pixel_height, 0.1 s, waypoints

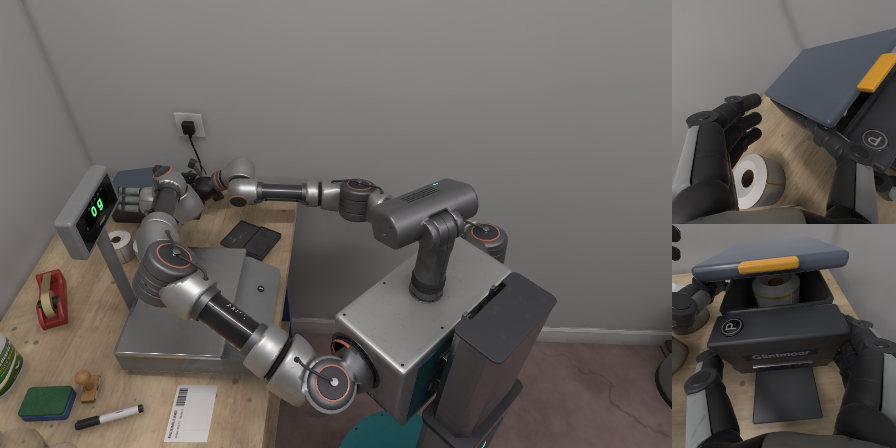R -473 989 1137, -89 45 7, 8 0 100, 126, tips 0 -80 142, 23 68 146, 0 67 147, -23 67 146. L -558 921 1049, -78 37 50, 62 53 57, 52, tips 0 36 145, 23 -34 146, 0 -34 146, -23 -34 146. Base. Camera 1043, 1 70 72, 100 -1 0

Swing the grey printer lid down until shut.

R177196054500501500488t500515506i500493502m500491502r500490502 L133202116497499497499t500500500i500500500m500500500r500500500 B500500500
